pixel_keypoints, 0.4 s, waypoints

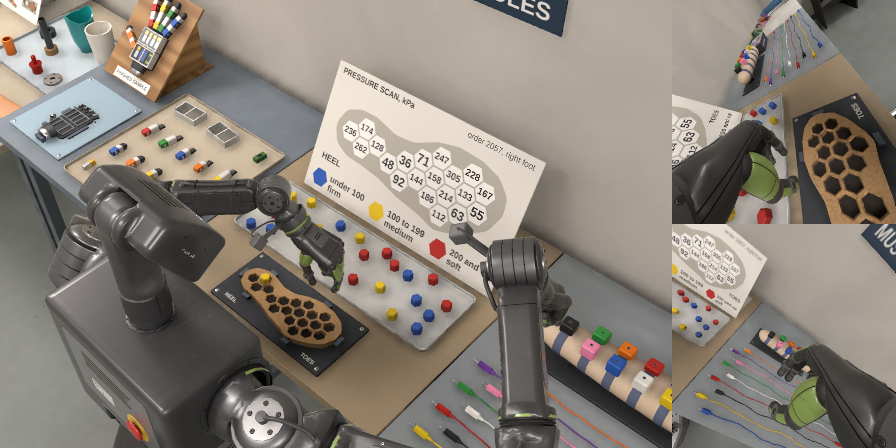R 271 153 1255, -11 77 63, 71 -38 59, 38, tips 15 21 124, 24 73 125, 6 73 125, -10 40 66, -21 39 59. L -26 122 1725, 3 71 71, -90 -28 33, 19, tips 15 -23 125, 15 -71 125, 7 -43 74, -10 -40 66, -22 -40 60. Base. Camera 1373, -4 -70 -71

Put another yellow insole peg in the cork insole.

R701564500669665501690641499t500500500i500501500m500500500r500500500l500500500 L545551479538606481551617480t500500500i500500500m500500500l500500499 B500500500
